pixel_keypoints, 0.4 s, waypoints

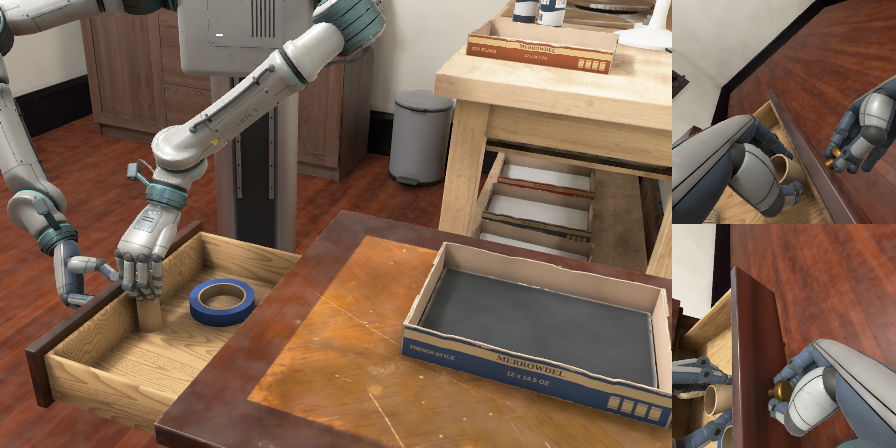R -367 121 1066, 95 30 -1, -29 92 -26, 17, tips 15 30 121, 23 62 123, 4 62 124, -13 55 120, -27 56 107. L -311 100 1019, -6 88 48, 37 -42 83, 28, tips 15 -21 122, 21 -63 123, 4 -65 123, -12 -60 120, -27 -61 108. Camera 658, 5 -88 -46

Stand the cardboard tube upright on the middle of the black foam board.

R211572502284587502275623501t500498500i500503500m500502500r500503500l500503500 L299473489311566483299581495t501488498i500507499m500505499r500502500l500502500
